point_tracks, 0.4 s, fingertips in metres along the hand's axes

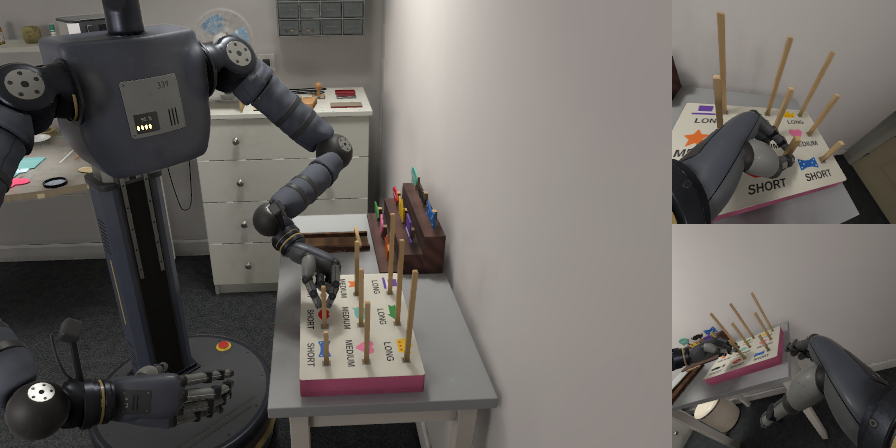R -224 234 844, 30 2 95, 95 5 -30, 96, tips 15 -12 123, 21 106 124, 4 106 125, -13 107 122, -28 104 102. L -24 153 1058, 7 89 -45, -100 4 -8, 0, tips 16 -37 124, 17 -56 126, 7 -45 63, -10 -43 56, -22 -42 51. Base. Camera 719, -1 -89 -46
0: (143.6, 393.2, 0.729)
1: (161.1, 366.9, 0.861)
2: (225.3, 377.0, 0.826)
3 thumb: (0.015, -0.012, 0.123)
4 index: (0.021, 0.106, 0.124)
5 middle: (0.004, 0.106, 0.125)
6 ring: (-0.013, 0.107, 0.122)
7 little: (-0.028, 0.104, 0.102)
10: (319.4, 245.4, 1.111)
11: (317.8, 300.9, 1.057)
12: (327.9, 300.4, 1.058)
13 thumb: (0.016, -0.037, 0.124)
14 index: (0.017, -0.056, 0.126)
15 middle: (0.007, -0.045, 0.063)
16 ring: (-0.010, -0.043, 0.056)
17 little: (-0.022, -0.042, 0.051)
base: (0.000, 0.000, 0.000)

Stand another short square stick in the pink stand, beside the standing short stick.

0: (143.8, 393.0, 0.730)
1: (161.2, 366.6, 0.862)
2: (225.4, 376.7, 0.826)
10: (319.5, 246.8, 1.113)
11: (317.9, 302.4, 1.058)
12: (328.0, 301.9, 1.060)
13 thumb: (0.017, -0.049, 0.120)
14 index: (0.018, -0.044, 0.121)
17 little: (-0.021, -0.041, 0.051)
